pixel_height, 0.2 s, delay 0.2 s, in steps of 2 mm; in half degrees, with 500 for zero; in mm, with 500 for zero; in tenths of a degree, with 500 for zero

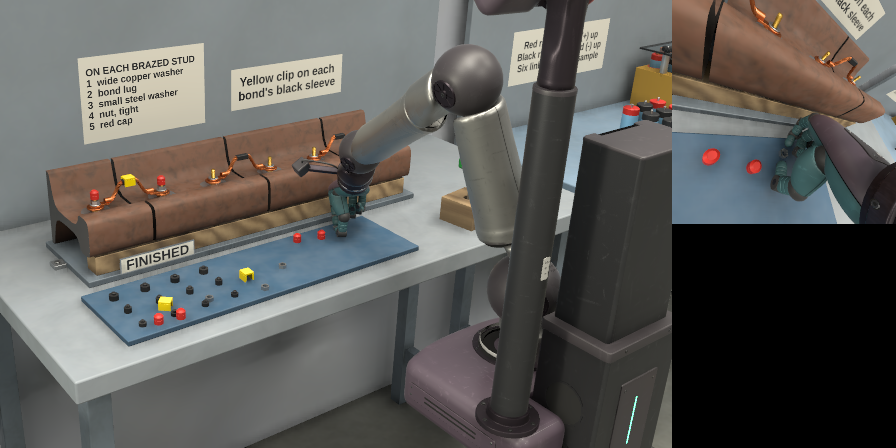R 35 734 1584, 0 100 0, -13 0 99, 13, tips 17 27 106, 17 66 107, 6 43 74, -10 40 66, -21 39 59. Base. Camera 1539, 2 41 91, 100 -4 0

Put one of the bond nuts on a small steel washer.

R337231403500500500493t500505500i500496501m500500500r500499500l500500499 B500500500
